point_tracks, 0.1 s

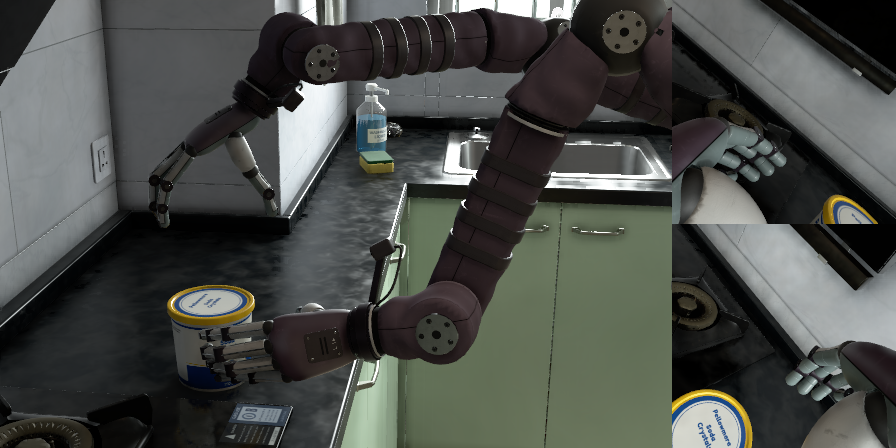R -158 -12 1270, 0 95 30, -97 8 -24, 114, tips 16 -30 134, 21 116 137, 3 116 137, -13 116 133, -29 117 114. L -97 125 1158, -55 5 83, 81 -19 55, 114, tips 15 25 137, 21 -110 141, 4 -110 141, -12 -110 136, -28 -111 118. Camera 611, -1 -95 -32
0: (214.4, 126.1, 1.234)
1: (266.8, 210.3, 1.286)
2: (167.4, 217.5, 1.254)
3: (0.016, -0.030, 0.134)
4: (0.021, 0.116, 0.137)
5: (0.003, 0.116, 0.137)
6: (-0.013, 0.116, 0.133)
7: (-0.029, 0.117, 0.114)
10: (308.2, 329.4, 1.059)
11: (301.8, 311.8, 1.195)
12: (208.0, 339.1, 1.121)
13: (0.015, 0.025, 0.137)
14: (0.021, -0.110, 0.141)
15: (0.004, -0.110, 0.141)
16: (-0.012, -0.110, 0.136)
17: (-0.028, -0.111, 0.118)

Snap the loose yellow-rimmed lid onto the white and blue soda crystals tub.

0: (216.5, 118.6, 1.239)
1: (268.8, 202.7, 1.291)
2: (169.8, 209.9, 1.259)
5: (0.004, 0.116, 0.137)
6: (-0.013, 0.117, 0.133)
7: (-0.028, 0.116, 0.115)
10: (313.1, 326.9, 1.049)
11: (306.4, 309.4, 1.185)
12: (211.9, 336.7, 1.112)
13: (0.015, 0.026, 0.137)
